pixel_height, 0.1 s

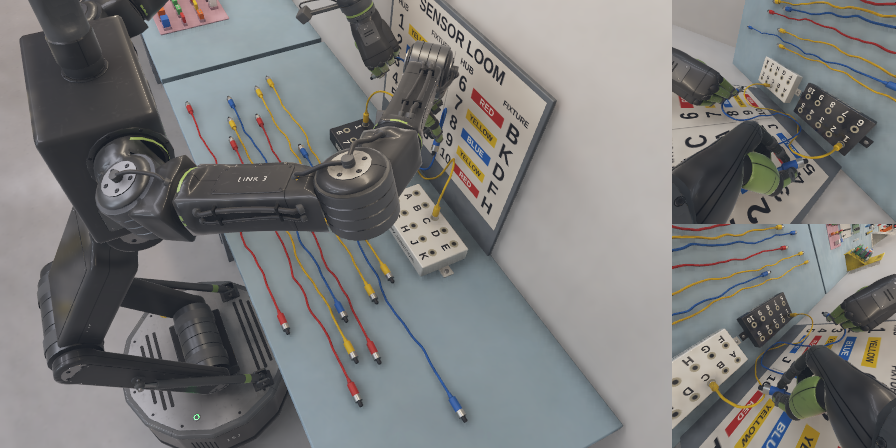R 192 679 738, 55 84 -5, -44 34 83, 0, tips 16 36 124, 16 56 125, 6 45 63, -10 43 56, -22 41 51. L 96 679 951, 30 83 47, -34 -37 86, 1, tips 19 -35 124, 16 -59 125, 7 -45 63, -10 -43 56, -22 -42 51. Base. Camera 896, 0 79 61, 100 0 0

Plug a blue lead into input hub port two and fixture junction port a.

R428144182519501501500t503513496i503488495m500500500r500499500l500500500 L378082182487499486499t500487496i502514495m500500500r500500500l501500501 B500500500
